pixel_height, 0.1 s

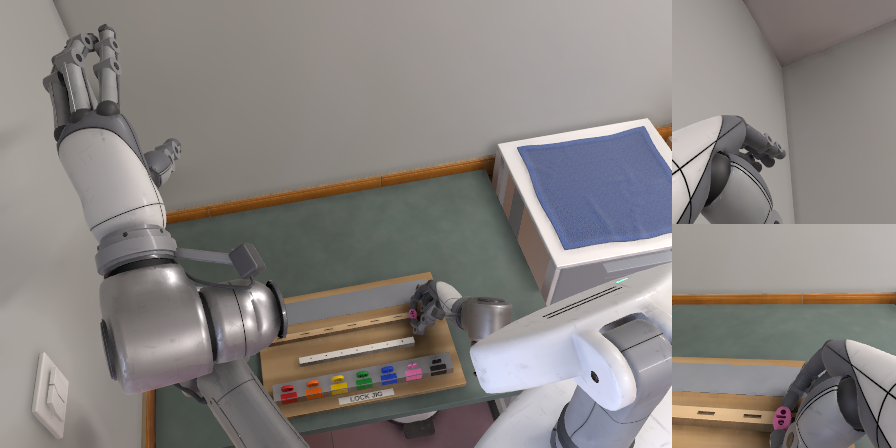R 72 1211 766, -59 81 2, 2 0 100, 10, tips 17 32 122, 18 70 124, 7 47 80, -11 43 71. L -212 382 493, -4 17 98, 37 92 -14, 104, tips 9 10 133, 25 -112 135, 6 -113 135, -11 -113 131. Base. Camera 1235, -6 76 65, 100 8 0

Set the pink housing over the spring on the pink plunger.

R412316023500500500490t500502500i500498500m500500500r500500499 L139096852 B500500500
